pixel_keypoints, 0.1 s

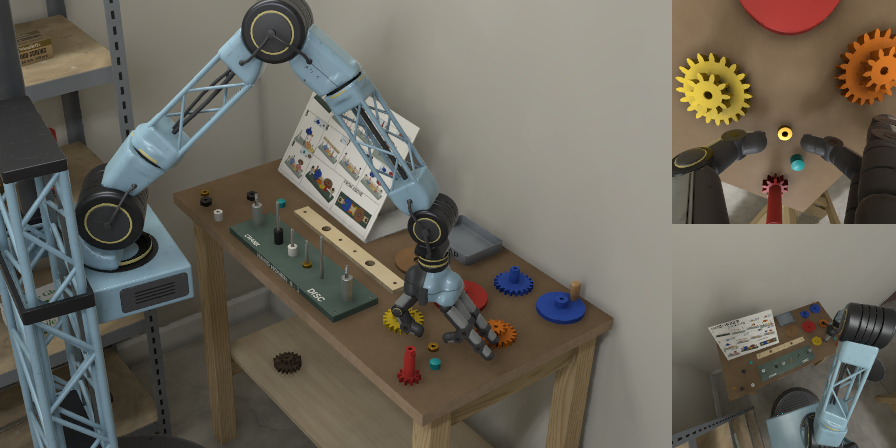R 198 230 2076, 5 86 51, 91 17 -38, 40, tips 0 -33 158, 30 117 164, 0 30 160, -30 124 157. Base. Camera 1321, 0 -85 -53

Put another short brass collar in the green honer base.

R596595500581663500611673499t500500500i500504496m500500500r500500500 B500500500
